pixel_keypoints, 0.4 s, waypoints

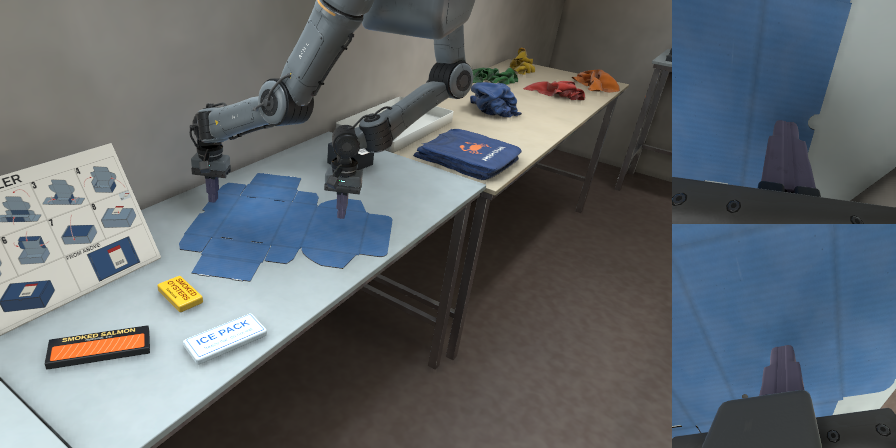R 16 -31 1558, -5 86 51, 99 13 -12, 0. L -344 -77 1597, -5 86 51, -99 -12 11, 0. Base. Camera 818, 5 -86 -51

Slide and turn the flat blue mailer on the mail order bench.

R506439511499497511509498511 L376416511 B500500500
